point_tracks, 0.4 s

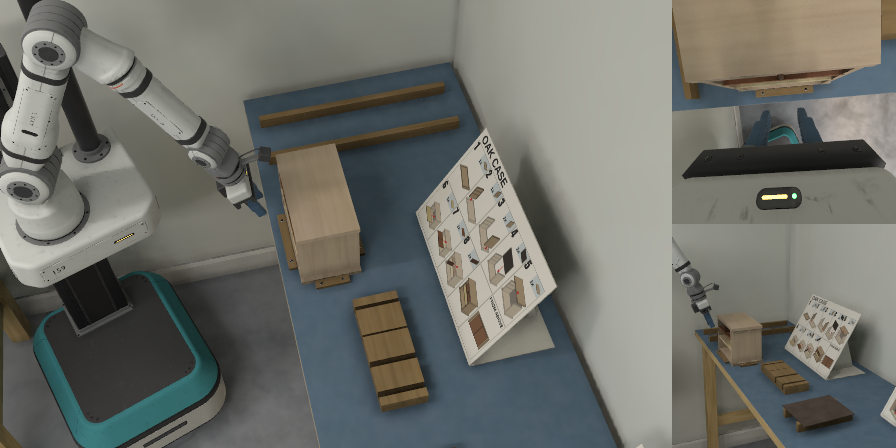R -171 -47 1911, 38 48 79, 21 78 -58, 38. Base. Camera 1680, -4 -59 -81
0: (232.1, 173.2, 1.816)
1: (255.6, 192.0, 1.928)
2: (259.8, 212.1, 1.894)
base: (0.000, 0.000, 0.000)

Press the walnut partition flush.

0: (221.0, 172.6, 1.808)
1: (244.1, 186.2, 1.928)
2: (250.5, 217.4, 1.876)
